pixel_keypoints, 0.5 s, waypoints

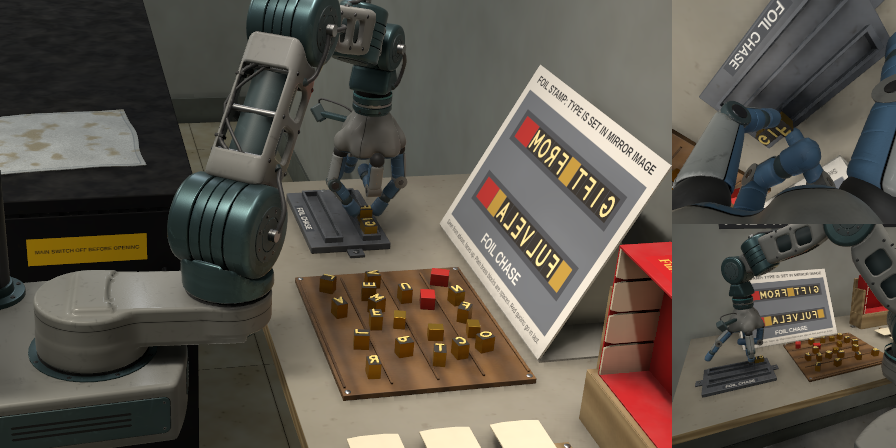R 48 -29 1767, -4 91 42, 97 -6 22, 16, tips 0 -19 157, 125 0 137, 0 16 158, 24 0 98. Base. Camera 758, 5 -91 -42

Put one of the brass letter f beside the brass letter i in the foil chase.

R533375502522482502536480501t500505498i502500498m500492496r500500500 B500500500
